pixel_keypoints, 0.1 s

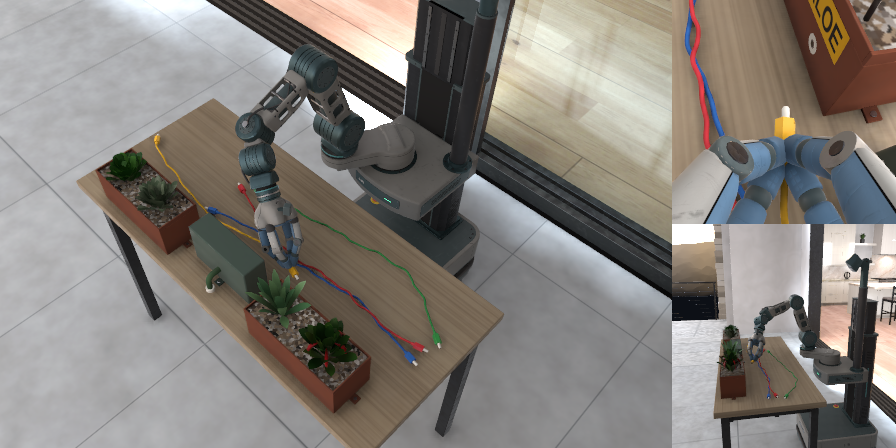R -118 89 1650, 28 94 17, -91 21 35, 2, tips 0 -8 160, 11 0 160, 0 14 158, -12 0 159. Camera 1415, -1 -62 -78

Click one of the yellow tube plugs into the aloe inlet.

R447483496460552495454553494t500514492i483500491m500485492r517500491
